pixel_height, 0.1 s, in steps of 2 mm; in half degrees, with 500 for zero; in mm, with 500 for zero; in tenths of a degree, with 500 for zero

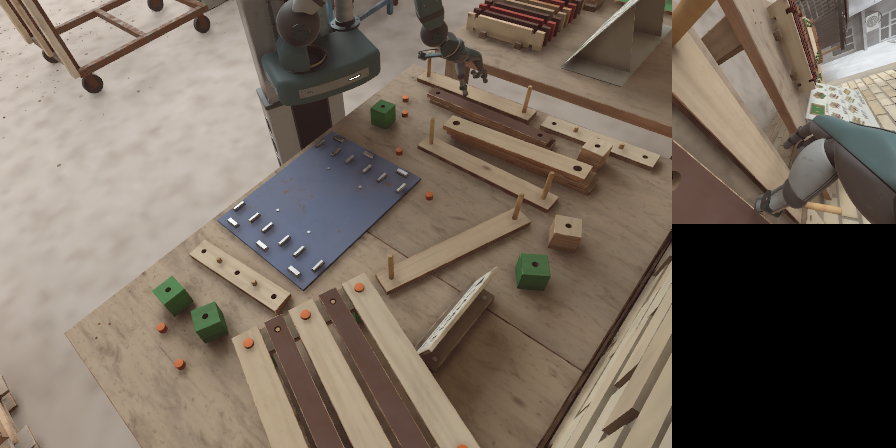R 335 835 1189, 28 89 -35, 78 0 63, 51, tips 15 2 125, 15 93 126, 6 43 75. Base. Camera 1738, -9 77 63, 99 12 0

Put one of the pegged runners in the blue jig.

R474084448501498500501t500500500i500500500m500500500 B500500500
